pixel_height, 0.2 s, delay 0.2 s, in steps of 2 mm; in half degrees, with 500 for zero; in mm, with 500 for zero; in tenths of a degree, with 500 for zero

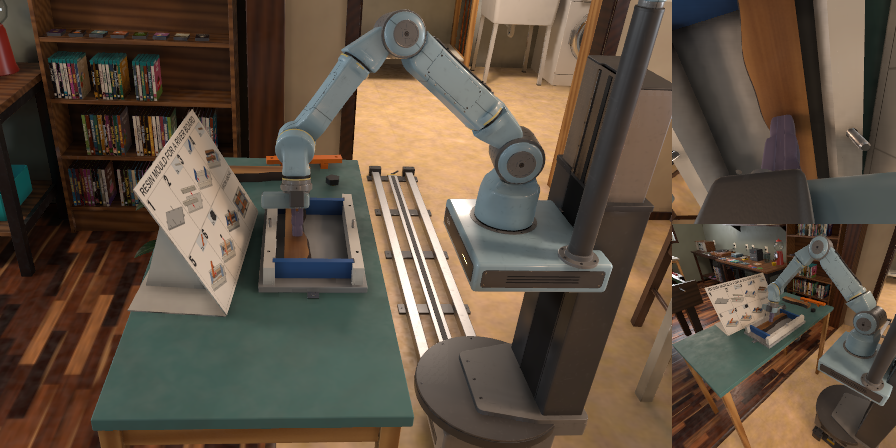R -54 701 1197, 4 94 -33, -100 2 -7, 0. Base. Camera 1555, 2 49 87, 100 -5 0

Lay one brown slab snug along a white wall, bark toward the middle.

R292231424500500500500 B500500500
